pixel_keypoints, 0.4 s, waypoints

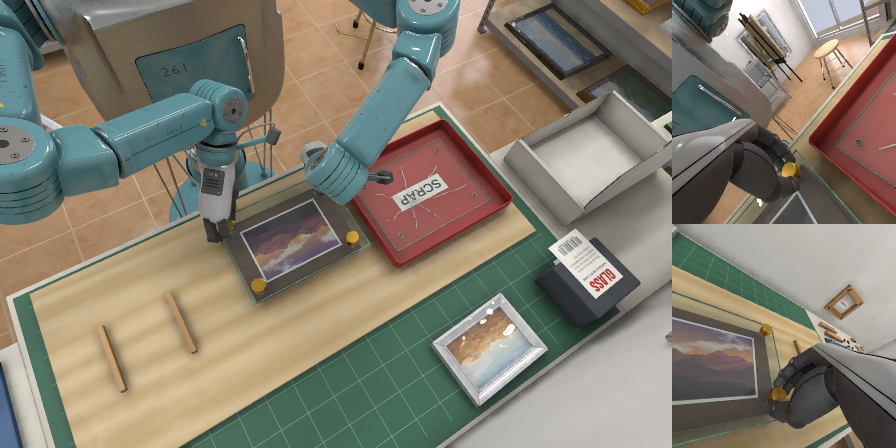R -197 0 775, -6 45 89, -18 87 -45, 17, tips 16 31 124, 24 63 125, 7 63 125. L -34 -79 826, -6 44 89, 36 85 -39, 16, tips 14 -32 124, 25 -62 126, 6 -63 125. Base. Camera 768, 6 -45 -89

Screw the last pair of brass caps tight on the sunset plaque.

R379449497393492494390508502t500501500i500499500m500499500 L484381500484444503480430496t500499500i500501500m500501500 B500500500
